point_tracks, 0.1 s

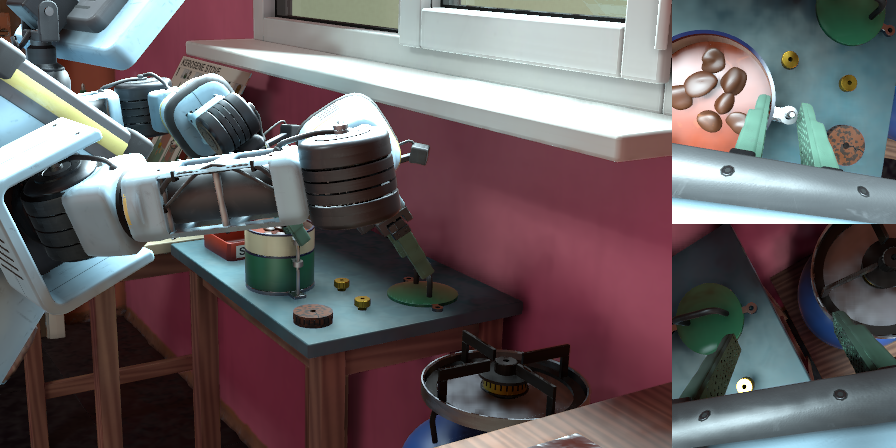R 110 48 1385, 51 79 35, 22 27 -94, 88. L -61 15 1498, 45 76 47, 47 25 -85, 27. Base. Camera 1255, 1 -96 -26
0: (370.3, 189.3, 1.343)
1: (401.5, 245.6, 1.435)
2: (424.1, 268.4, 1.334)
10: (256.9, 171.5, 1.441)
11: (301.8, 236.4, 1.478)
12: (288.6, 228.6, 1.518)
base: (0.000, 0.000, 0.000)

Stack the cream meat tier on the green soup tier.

0: (370.4, 189.3, 1.343)
1: (401.5, 245.6, 1.435)
2: (424.1, 268.4, 1.334)
10: (256.9, 171.4, 1.441)
11: (303.4, 237.2, 1.474)
12: (287.0, 227.7, 1.522)
